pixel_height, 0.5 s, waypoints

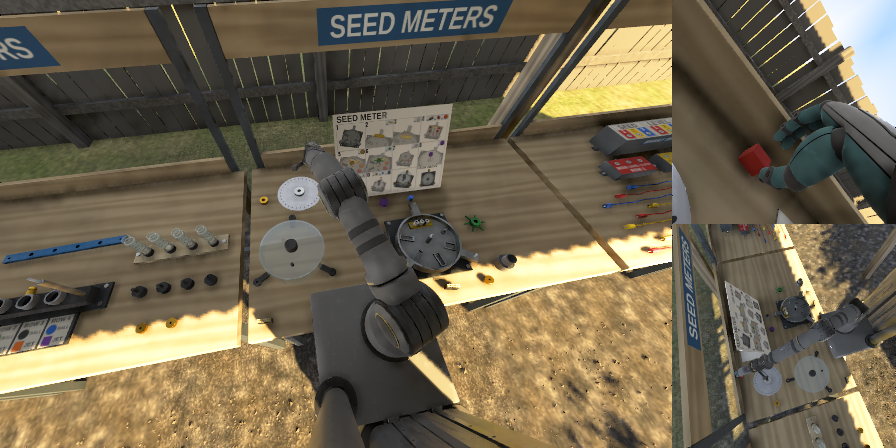R -91 644 720, 7 95 31, -19 -29 94, 32, tips 12 17 105, 20 62 105, 6 62 106. Base. Head -10 58. Camera 701, 0 85 53, 100 0 0

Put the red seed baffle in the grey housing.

R314159037509511504500t500500500 B500500500
